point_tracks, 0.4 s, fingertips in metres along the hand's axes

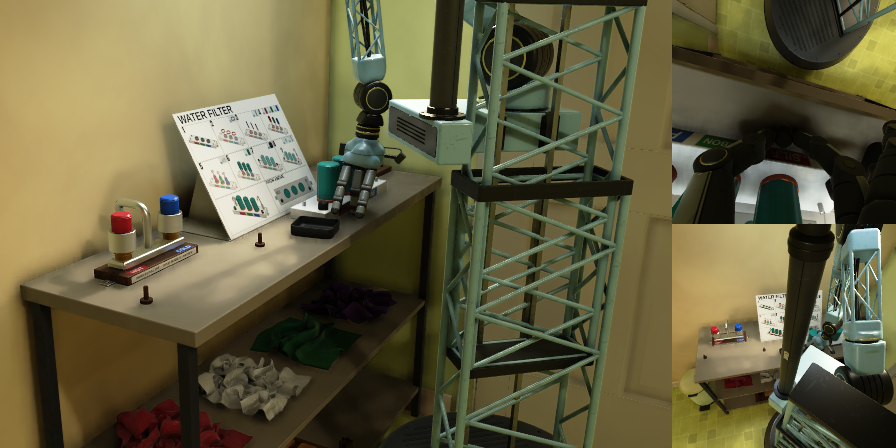R 55 -49 1887, -12 95 28, -24 24 -94, 22, tips 0 -24 176, 30 123 158, 0 21 177, -30 123 158. Camera 1400, 3 -95 -30
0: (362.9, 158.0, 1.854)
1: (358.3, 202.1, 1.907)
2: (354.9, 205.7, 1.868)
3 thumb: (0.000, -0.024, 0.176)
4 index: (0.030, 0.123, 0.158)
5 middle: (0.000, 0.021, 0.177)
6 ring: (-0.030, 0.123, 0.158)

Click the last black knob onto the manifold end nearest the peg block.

0: (362.9, 158.0, 1.854)
1: (357.5, 202.9, 1.899)
2: (355.5, 205.0, 1.876)
3 thumb: (0.000, -0.013, 0.172)
4 index: (0.030, 0.111, 0.168)
5 middle: (0.000, 0.005, 0.172)
6 ring: (-0.030, 0.110, 0.168)
